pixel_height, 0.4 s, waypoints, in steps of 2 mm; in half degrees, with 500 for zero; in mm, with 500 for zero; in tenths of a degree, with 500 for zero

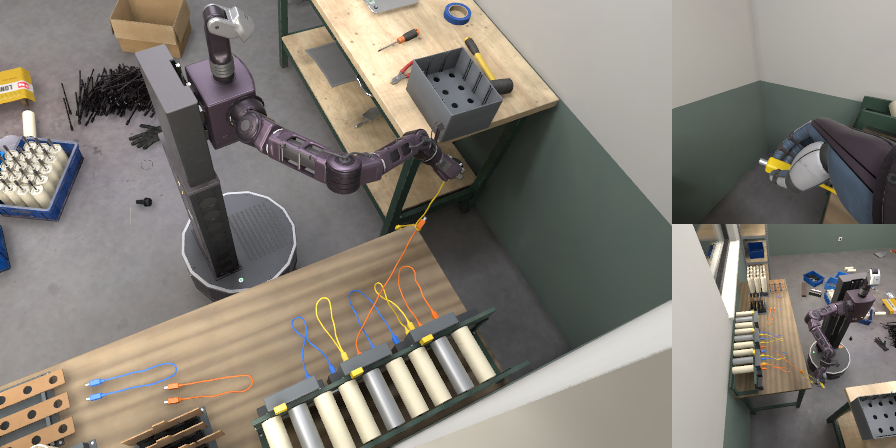R 465 1196 877, 49 77 42, 64 1 -76, 10, tips 12 28 105, 20 50 105, 5 50 105, -9 36 47, -18 35 43. Base. Camera 2232, 7 87 49, 100 -8 0

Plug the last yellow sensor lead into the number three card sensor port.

R458167517500500500490t504521492i498489496m500491495r500500500l501499501 B500500500
